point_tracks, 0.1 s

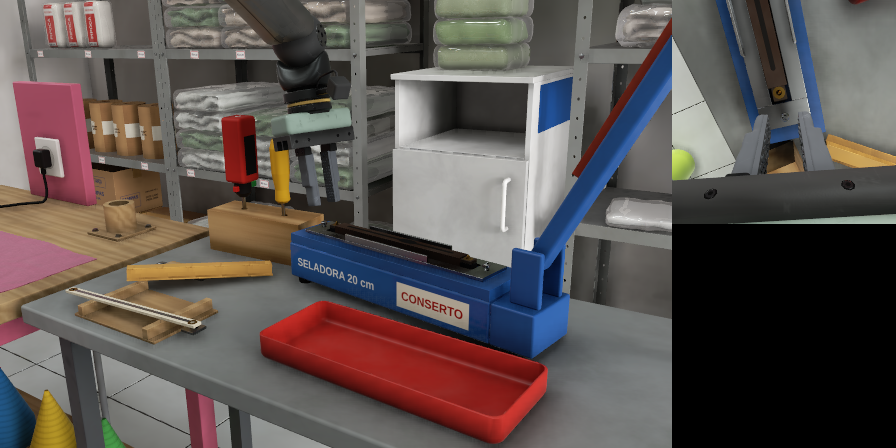R -19 -41 970, 15 98 12, -80 19 -57, 24. Base. Camera 1169, -3 -96 -29
0: (309.4, 112.0, 0.955)
1: (334.3, 192.2, 0.982)
2: (309.9, 197.3, 0.957)
base: (0.000, 0.000, 0.000)

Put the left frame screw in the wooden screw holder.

0: (310.6, 115.0, 0.954)
1: (335.6, 195.1, 0.981)
2: (311.2, 200.4, 0.956)
